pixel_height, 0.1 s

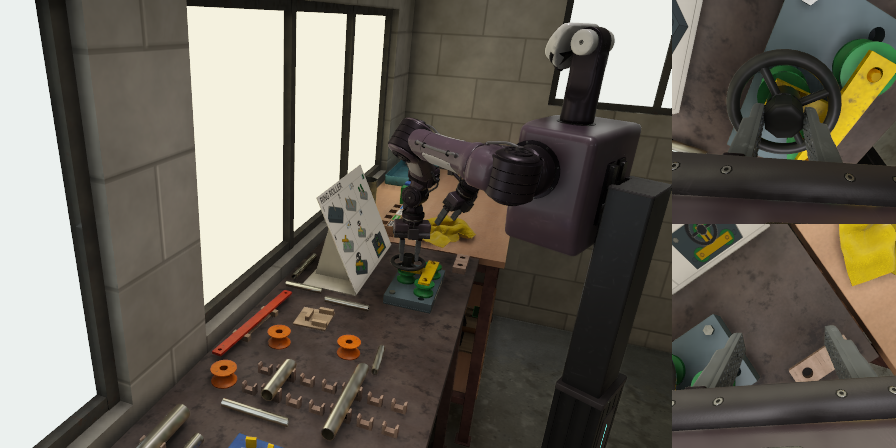R 409 639 1688, -31 88 36, 77 1 64, 76. L 262 708 1515, 0 100 -1, 100 0 0, 36. Base. Camera 822, 2 37 93, 100 -4 0

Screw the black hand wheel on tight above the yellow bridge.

R445218183 L408256115500540500494 B500500500
